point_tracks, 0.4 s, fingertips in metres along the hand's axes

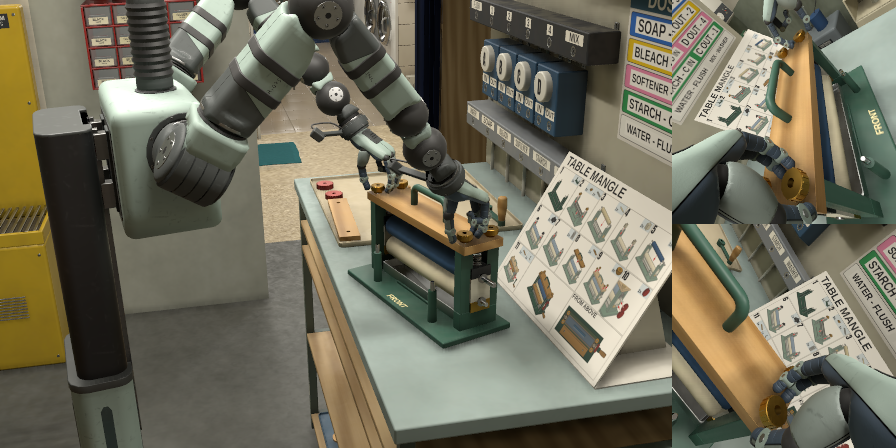R 224 17 1388, 4 93 37, 85 -23 48, 37, tips 13 14 104, 20 64 105, 5 64 106, -8 34 55. L 87 -78 1640, 7 92 38, -89 -11 44, 35, tips 13 -16 104, 20 -63 105, 6 -64 105, -9 -34 55. Base. Camera 1605, -3 -93 -38
0: (464.9, 167.0, 1.344)
1: (450.9, 236.6, 1.375)
2: (476.0, 228.9, 1.402)
3 thumb: (0.013, 0.014, 0.104)
4 index: (0.020, 0.064, 0.105)
5 middle: (0.005, 0.064, 0.106)
6 ring: (-0.008, 0.034, 0.055)
10: (374.3, 128.5, 1.594)
11: (365.0, 183.8, 1.652)
12: (389.7, 186.2, 1.628)
13 thumb: (0.013, -0.016, 0.104)
14 index: (0.020, -0.063, 0.105)
15 middle: (0.006, -0.064, 0.105)
16 ring: (-0.009, -0.034, 0.055)
base: (0.000, 0.000, 0.000)

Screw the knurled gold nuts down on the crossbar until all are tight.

0: (466.2, 167.4, 1.343)
1: (464.4, 239.5, 1.363)
2: (464.6, 226.6, 1.414)
3 thumb: (0.013, 0.015, 0.104)
4 index: (0.020, 0.065, 0.105)
5 middle: (0.005, 0.063, 0.106)
10: (376.4, 128.9, 1.589)
11: (366.3, 187.7, 1.628)
12: (390.7, 182.7, 1.646)
15 middle: (0.006, -0.063, 0.105)
